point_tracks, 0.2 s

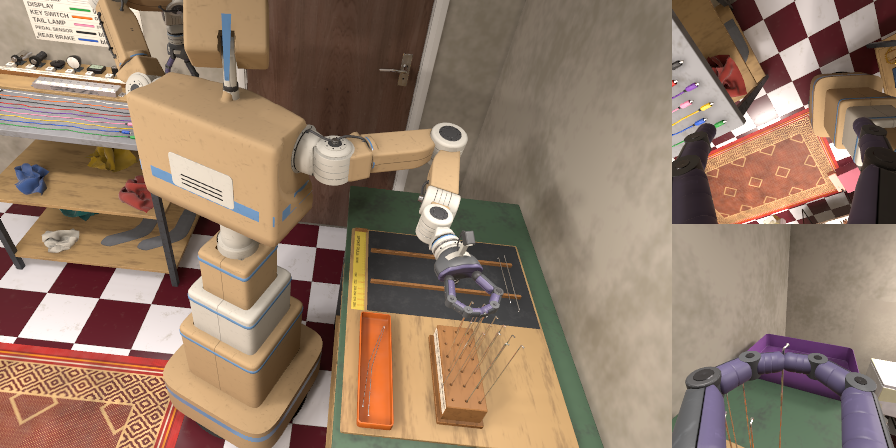R 265 166 831, 24 70 -67, -97 10 -24, 0, tips 0 -6 130, 0 5 130. L -534 -494 1627, -9 73 68, 88 37 -29, 126, tips 0 75 146, 0 -74 147. Base. Camera 1030, 9 -73 -68
0: (455.3, 264.5, 0.911)
1: (487.9, 314.7, 0.833)
2: (478.0, 316.3, 0.828)
3: (0.000, -0.006, 0.130)
4: (0.000, 0.005, 0.130)
10: (178.0, 48.5, 1.546)
11: (199.3, 88.2, 1.606)
12: (166.6, 76.3, 1.648)
13: (0.000, 0.075, 0.146)
14: (0.000, -0.074, 0.147)
base: (0.000, 0.000, 0.000)

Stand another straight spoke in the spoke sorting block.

0: (464.8, 271.4, 0.905)
1: (500.2, 321.2, 0.825)
2: (490.3, 323.0, 0.820)
3: (0.000, -0.001, 0.127)
4: (0.000, -0.004, 0.124)
10: (178.1, 48.3, 1.545)
11: (199.4, 88.1, 1.605)
12: (166.6, 76.2, 1.647)
